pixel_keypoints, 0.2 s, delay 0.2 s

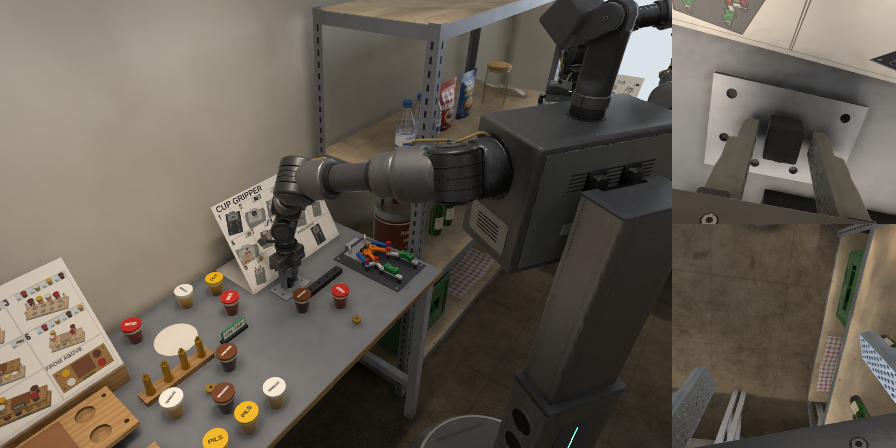R 642 -283 1329, 2 83 55, -94 -17 29, 110. L -148 181 1466, 1 83 55, 62 -44 65, 39. Base. Camera 983, -1 -83 -55

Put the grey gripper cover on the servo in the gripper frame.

R731290500 L450539501459577501446591501 B500500500
